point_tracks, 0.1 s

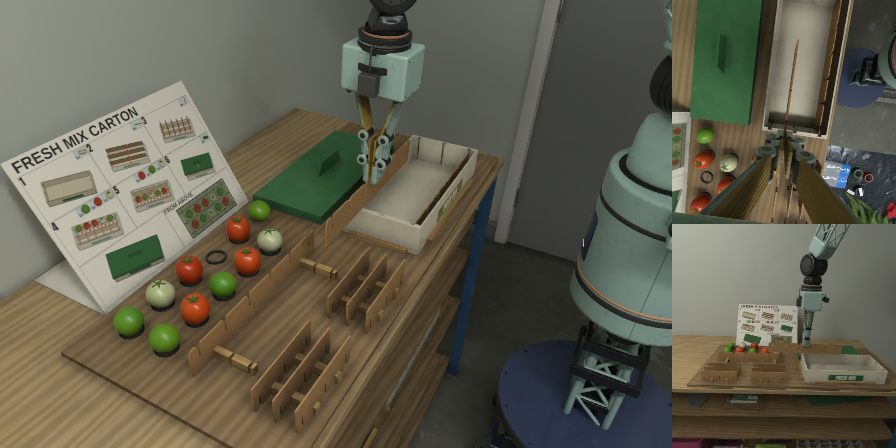R 72 -103 1051, -3 81 58, 87 31 -38, 2. Base. Camera 695, 1 -82 -58
0: (377.6, 110.7, 0.981)
1: (367.5, 167.6, 1.055)
2: (377.8, 170.7, 1.046)
base: (0.000, 0.000, 0.000)

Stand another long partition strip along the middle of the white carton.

0: (393.1, 101.7, 1.017)
1: (383.6, 156.9, 1.092)
2: (393.0, 159.6, 1.084)
